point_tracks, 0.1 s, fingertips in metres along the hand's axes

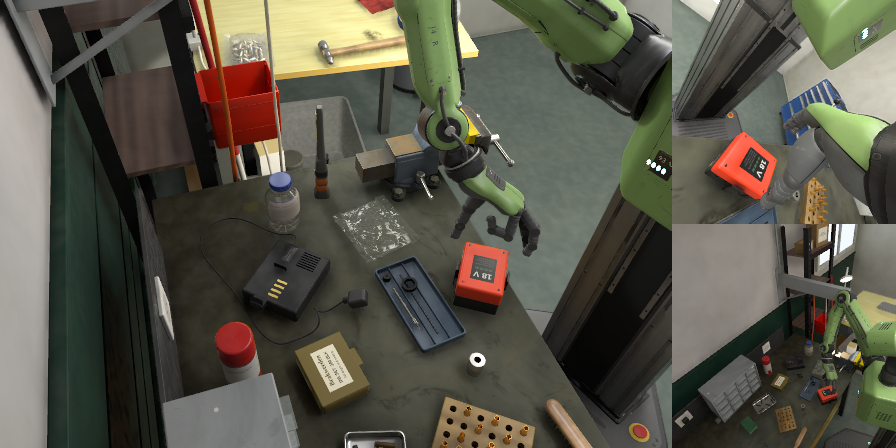R 261 26 983, -3 84 55, 96 18 -23, 96, tips 15 -12 123, 24 106 124, 6 106 125, -10 40 66. Camera 1678, 0 -66 -75
0: (503.5, 175.1, 0.917)
1: (455.7, 231.9, 0.996)
2: (526.0, 244.7, 0.970)
3 thumb: (0.015, -0.012, 0.123)
4 index: (0.024, 0.106, 0.124)
5 middle: (0.006, 0.106, 0.125)
6 ring: (-0.010, 0.040, 0.066)

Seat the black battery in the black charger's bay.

0: (500.3, 187.3, 0.936)
1: (453.7, 242.0, 1.015)
2: (522.7, 254.7, 0.989)
4 index: (0.023, 0.106, 0.125)
